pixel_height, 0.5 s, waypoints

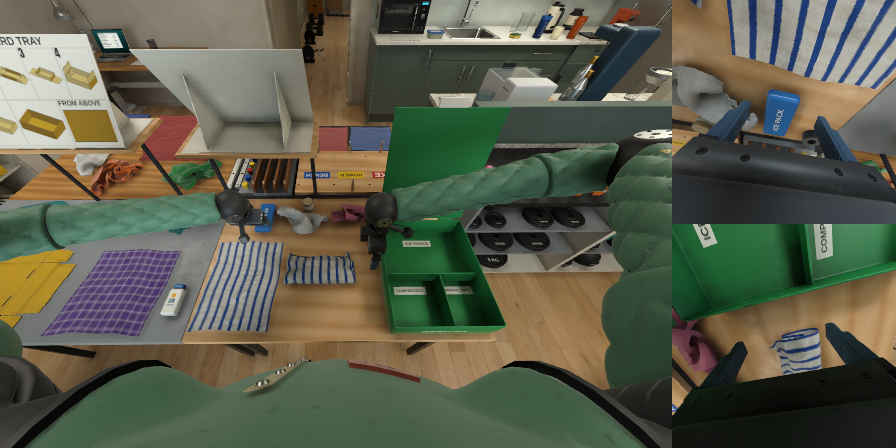R 117 635 382, 0 100 4, 0 4 -100, 110. L -301 669 511, 0 93 37, -100 -1 1, 90. Base. Head 0 52. Camera 763, 0 79 61, 100 0 0

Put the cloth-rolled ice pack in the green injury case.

R318261071496500501500 L255224094 B500500500 E500500
